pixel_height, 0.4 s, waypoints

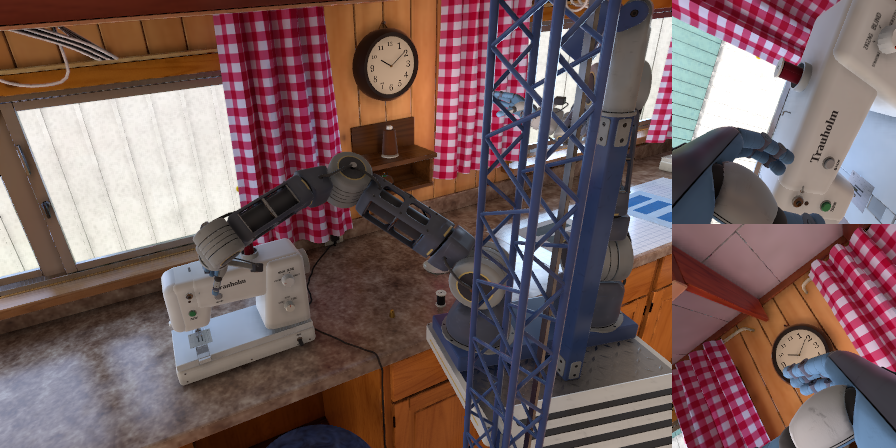R 431 249 1254, -99 -9 -8, -4 -41 91, 81, tips 13 -10 103, 18 89 104, 3 90 105, -11 90 102. L -322 520 847, -32 94 11, 21 19 -96, 49, tips 13 -8 104, 20 -70 105, 5 -70 106, -9 -34 56. Camera 833, -3 42 90, 100 8 0

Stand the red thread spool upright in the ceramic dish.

R493103584 L232246361488523503500t500500500i500500500m500500500r500500500
